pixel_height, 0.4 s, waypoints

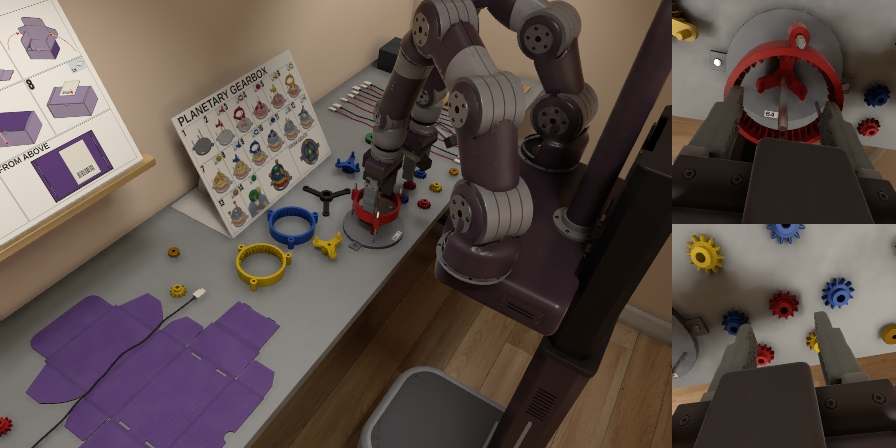R 267 887 1196, 1 100 -1, 58 0 81, 56. L 161 855 1034, 0 100 0, 54 0 84, 74. Base. Camera 948, 5 67 74, 100 -7 0

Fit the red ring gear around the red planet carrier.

R412177032500500500475 L375208059500500500503 B500500500
